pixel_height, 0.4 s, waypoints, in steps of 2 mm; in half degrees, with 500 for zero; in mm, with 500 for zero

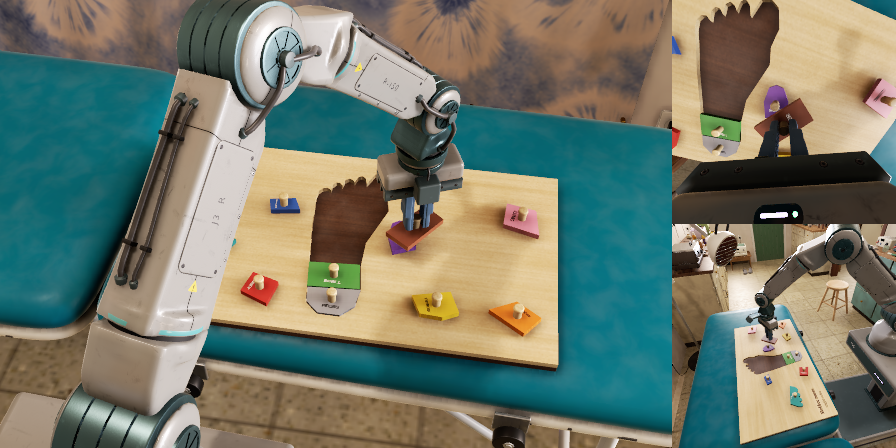R 103 925 843, 0 100 0, 98 0 22, 13. Camera 1733, -1 74 67, 100 1 0

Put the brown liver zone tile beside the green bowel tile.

R382216404500596501487
